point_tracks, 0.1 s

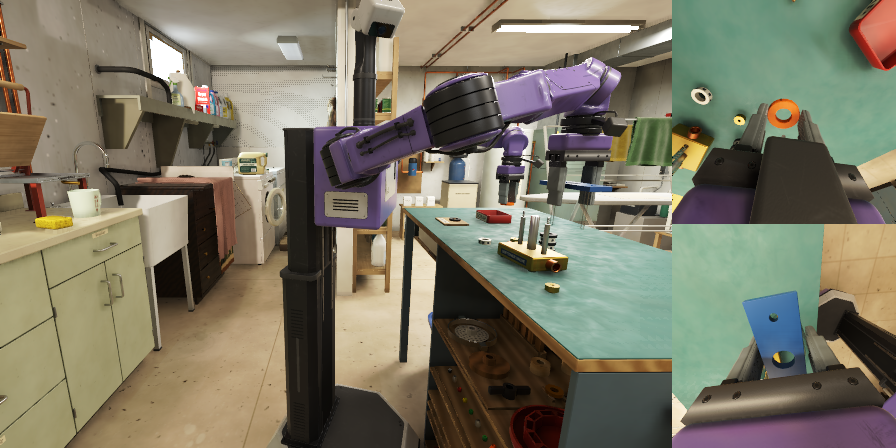R 461 -50 671, 0 98 22, -99 3 -12, 58. L 617 -87 1231, -1 98 21, 85 -10 51, 45. Base. Camera 307, 0 -98 -22
0: (579.3, 134.5, 0.645)
1: (587.8, 197.3, 0.676)
2: (551.5, 198.0, 0.667)
10: (510.3, 165.1, 1.206)
11: (511.8, 198.2, 1.247)
12: (501.0, 199.4, 1.214)
base: (0.000, 0.000, 0.000)

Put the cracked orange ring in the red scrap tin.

0: (579.3, 134.3, 0.645)
1: (586.9, 197.2, 0.675)
2: (552.4, 197.8, 0.667)
10: (505.3, 168.2, 1.274)
11: (505.9, 199.5, 1.317)
12: (497.9, 200.9, 1.283)
